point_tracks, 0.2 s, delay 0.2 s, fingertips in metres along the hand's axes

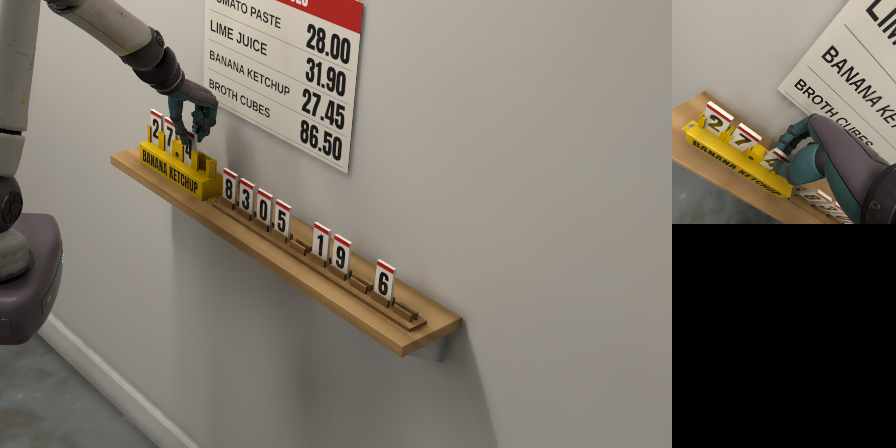R -276 -169 1946, -5 86 50, 71 -32 63, 12, tips 15 33 125, 23 61 125, 7 60 125, -10 40 64, -21 39 58. Camera 1737, 8 -88 -47
0: (188.6, 75.4, 1.887)
1: (183.2, 136.7, 1.936)
2: (196.6, 132.2, 1.956)
3 thumb: (0.015, 0.033, 0.125)
4 index: (0.023, 0.061, 0.125)
5 middle: (0.007, 0.060, 0.125)
6 ring: (-0.010, 0.040, 0.064)
7 little: (-0.021, 0.039, 0.058)

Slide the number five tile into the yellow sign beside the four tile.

0: (201.4, 64.0, 1.847)
1: (192.2, 127.9, 1.892)
2: (212.0, 121.6, 1.921)
3 thumb: (0.015, 0.026, 0.125)
4 index: (0.023, 0.068, 0.125)
5 middle: (0.007, 0.068, 0.125)
6 ring: (-0.010, 0.040, 0.066)
7 little: (-0.021, 0.039, 0.059)
